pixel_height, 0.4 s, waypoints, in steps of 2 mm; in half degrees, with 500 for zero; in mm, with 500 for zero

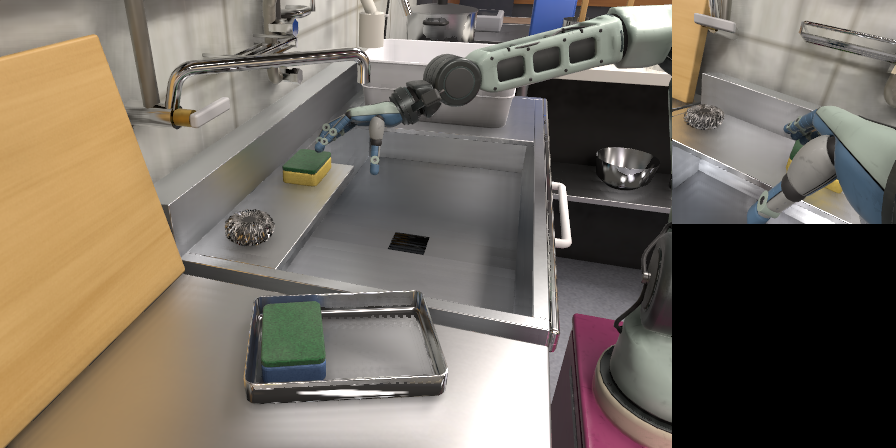R 17 338 835, -41 82 -41, -91 -32 27, 81, tips 13 -10 103, 18 89 104, 3 90 105, -11 90 102, -24 88 86. Camera 1220, 0 49 87, 100 1 0

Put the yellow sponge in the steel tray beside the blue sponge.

R339147440499500503500
